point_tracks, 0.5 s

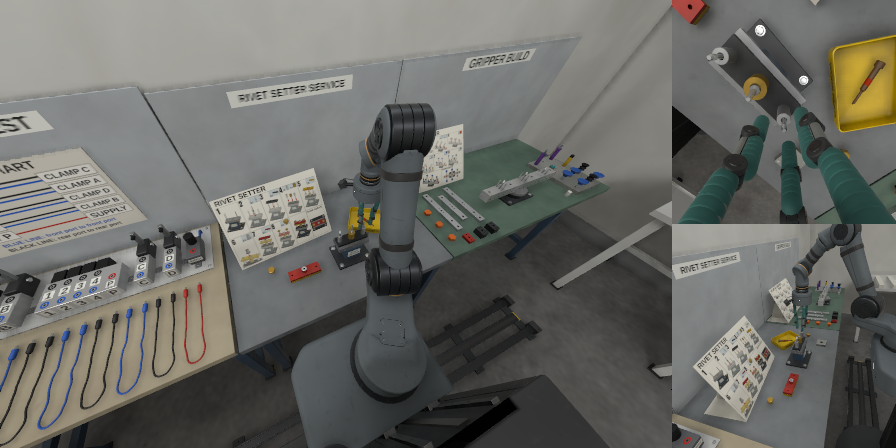R 106 -10 851, 0 65 76, -41 -69 59, 33. Camera 823, 0 -66 -75
0: (366.1, 197.0, 0.760)
1: (366.3, 225.2, 0.836)
2: (359.6, 215.6, 0.867)

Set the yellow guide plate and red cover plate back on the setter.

0: (349.6, 197.6, 0.717)
1: (354.1, 231.7, 0.780)
2: (342.4, 213.2, 0.837)
